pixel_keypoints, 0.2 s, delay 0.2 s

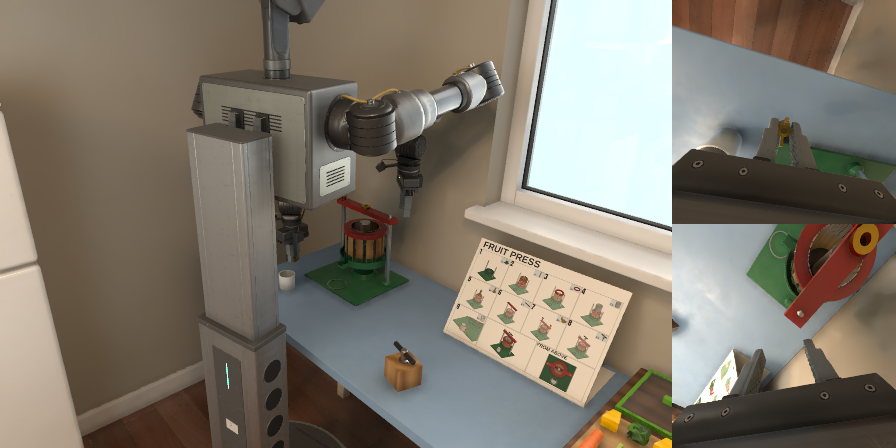R 216 -47 1634, -3 90 43, -6 -43 90, 54. L -152 120 1865, 2 91 41, 73 -29 62, 17. Base. Camera 1667, 1 -92 -40

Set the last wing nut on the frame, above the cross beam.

R579470450572532457576513456 L468486448477531448472534457 B500500500
